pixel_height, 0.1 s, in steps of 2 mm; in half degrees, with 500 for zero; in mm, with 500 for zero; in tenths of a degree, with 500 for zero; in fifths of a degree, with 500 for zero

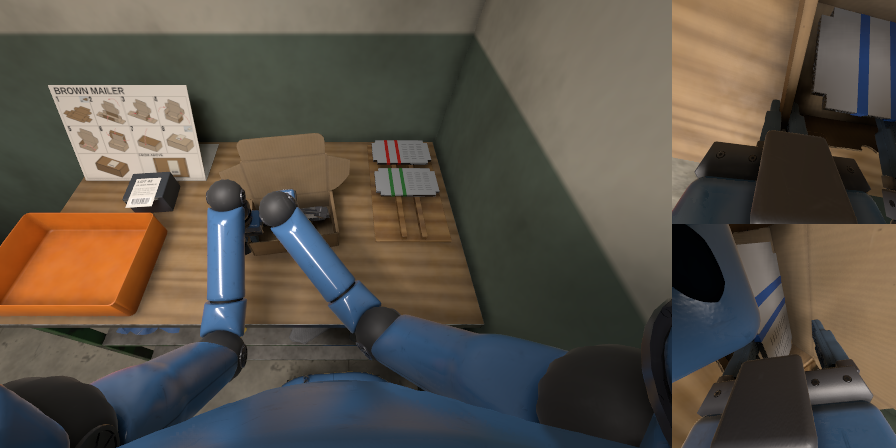R -124 651 485, -1 81 59, -10 -59 80, 76. L -239 694 409, -2 99 10, 99 0 14, 13. Base. Head -3 56. Camera 1565, 0 83 56, 100 0 0

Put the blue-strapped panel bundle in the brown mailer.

R293212449490498502499 L251240435500500500487 B500500500
